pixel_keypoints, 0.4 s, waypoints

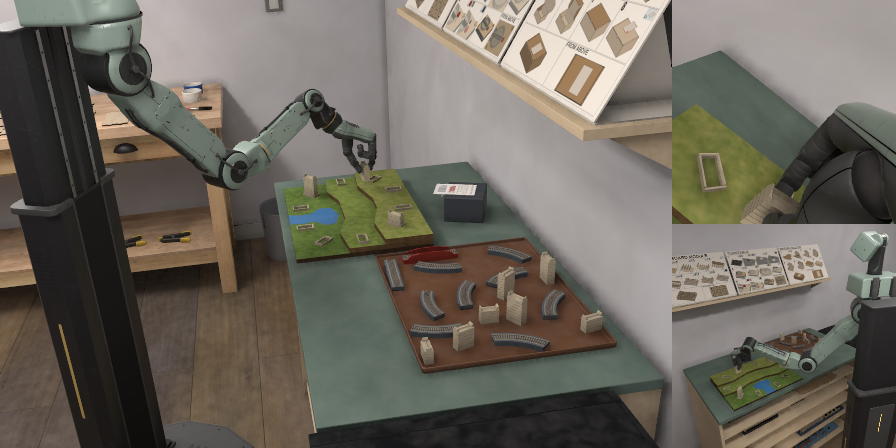R 84 -171 2182, 19 88 43, 97 -24 7, 4, tips 20 41 148, 22 73 150, 8 54 76, -14 52 67. Base. Camera 876, -6 -91 -42

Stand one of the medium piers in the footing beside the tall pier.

R502350533506405533511404532t502512496i501488496m500500500r500500500
